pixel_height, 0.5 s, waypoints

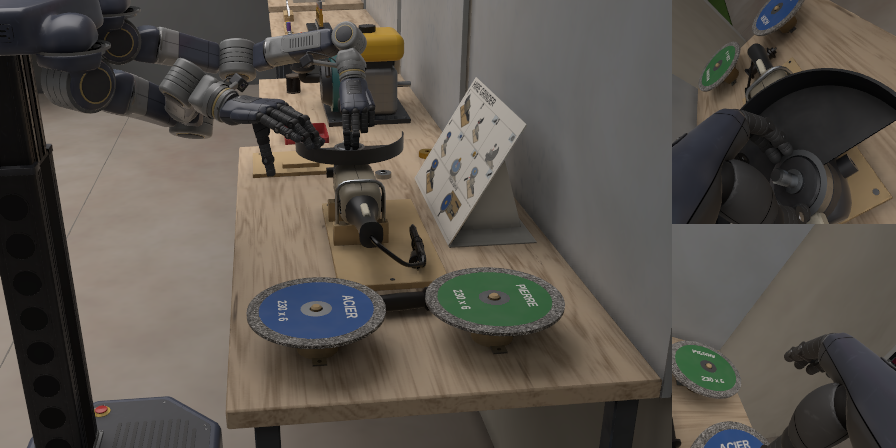R -82 439 1322, 49 82 -28, 72 -57 -40, 96, tips 15 -12 123, 21 106 124, 4 106 125, -13 107 122, -28 104 102. L 21 561 1784, 1 100 1, -9 -1 100, 49, tips 15 -14 124, 24 -78 125, 7 -78 125, -10 -40 66, -21 -39 59. Base. Camera 738, -1 39 92, 100 2 0

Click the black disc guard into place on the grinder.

R293154299500500500500i500500500r500500500 L349135189499500501502t500499500i500498500m500498501r500500500l500500500 B500500500
